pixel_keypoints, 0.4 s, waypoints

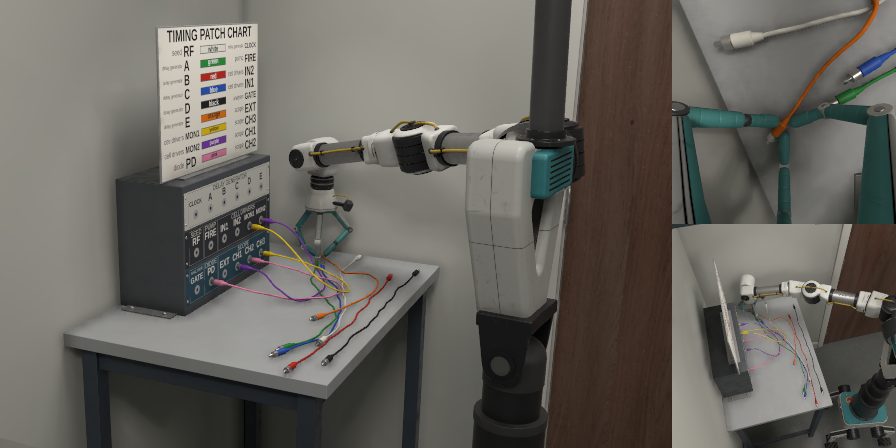R -42 104 2219, -3 96 27, -90 9 -42, 14, tips 0 -13 168, 11 7 167, -12 7 168. Base. Camera 656, 2 -97 -26

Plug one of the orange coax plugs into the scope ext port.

R484492500487557499480558501t500509495i491495495m510494495 B500500500
